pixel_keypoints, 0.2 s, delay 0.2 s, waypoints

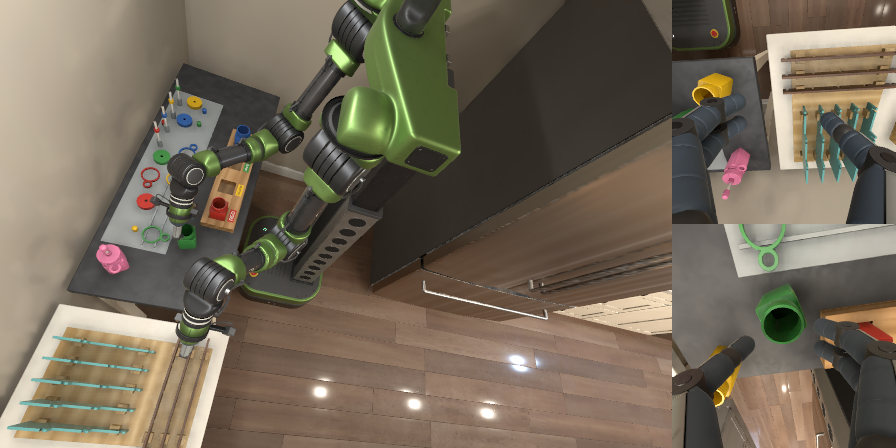R -481 4 1017, -32 38 87, 16 -88 44, 55, tips 0 -37 145, 12 36 147, -12 36 146. L -340 262 789, -33 41 85, -25 83 -49, 70, tips 0 44 146, 12 -43 147, -12 -43 147. Base. Camera 2012, 33 -40 -85

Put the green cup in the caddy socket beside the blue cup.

R345479509344520506354485510t500500500i500500500m500499500 L360646499353687497370628502t500500500i500500500m500500500 B500500500
